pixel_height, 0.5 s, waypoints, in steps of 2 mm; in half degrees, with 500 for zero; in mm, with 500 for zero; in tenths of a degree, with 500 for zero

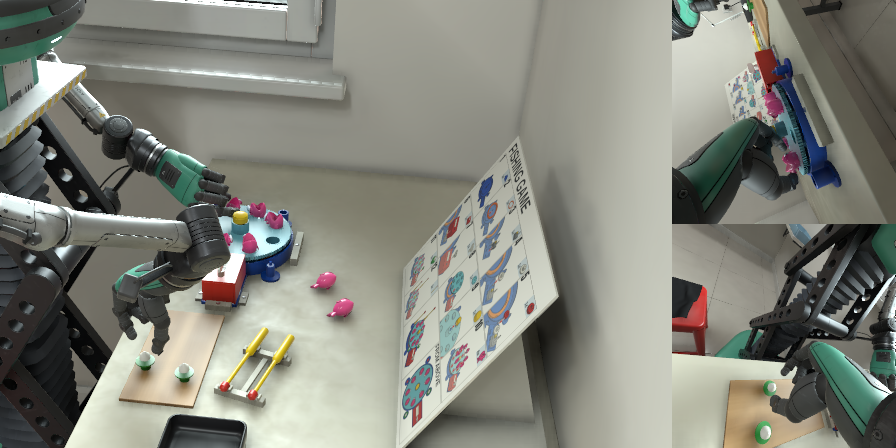R -222 714 884, 1 100 1, -81 0 58, 20, tips 15 23 124, 16 71 125, 6 43 74, -10 40 66, -21 39 60. L -151 716 1269, 80 47 38, -42 -1 91, 23, tips 14 -20 124, 15 -72 125, 6 -44 65, -10 -42 58, -22 -40 52. Base. Camera 1549, 3 51 86, 100 -5 0

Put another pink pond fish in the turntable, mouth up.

R143337418t500500500i500500500m500500500r500500500l499499499 L228181444491499513507t501504500i500496500m500500508r500501507l500501505
